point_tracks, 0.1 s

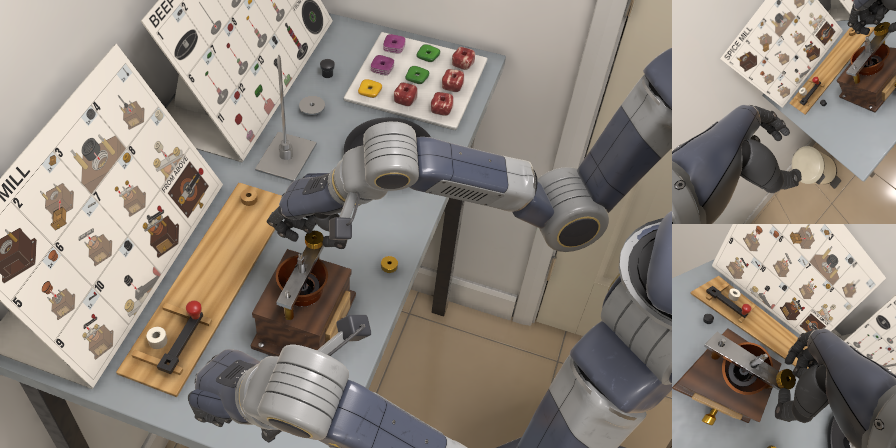R -39 29 1267, 2 64 77, -93 -27 25, 19, tips 9 22 108, 17 69 108, 6 43 74, -10 40 66, -21 39 59. L -101 215 1006, 1 64 77, 74 52 -43, 52, tips 15 -13 124, 23 -80 126, 6 -80 125, -10 -40 66, -22 -39 60. Base. Camera 1127, -1 -64 -77
0: (303.8, 187.4, 1.175)
1: (320.7, 247.2, 1.262)
2: (295.3, 239.7, 1.272)
3: (0.009, 0.022, 0.108)
4: (0.017, 0.069, 0.108)
5: (0.006, 0.043, 0.074)
6: (-0.010, 0.040, 0.066)
7: (-0.021, 0.039, 0.059)
10: (236.1, 357.2, 0.913)
11: (268.3, 431.8, 0.990)
12: (224.1, 393.2, 1.021)
13: (0.015, -0.013, 0.124)
14: (0.023, -0.080, 0.126)
15: (0.006, -0.080, 0.125)
16: (-0.010, -0.040, 0.066)
17: (-0.022, -0.039, 0.060)
base: (0.000, 0.000, 0.000)

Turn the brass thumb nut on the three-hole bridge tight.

0: (314.5, 199.5, 1.160)
1: (329.1, 259.0, 1.247)
2: (305.2, 251.6, 1.256)
3: (0.017, 0.024, 0.106)
7: (-0.020, 0.039, 0.059)
10: (233.2, 360.6, 0.913)
11: (265.9, 434.6, 0.990)
12: (221.8, 395.9, 1.021)
17: (-0.021, -0.039, 0.060)
base: (0.000, 0.000, 0.002)
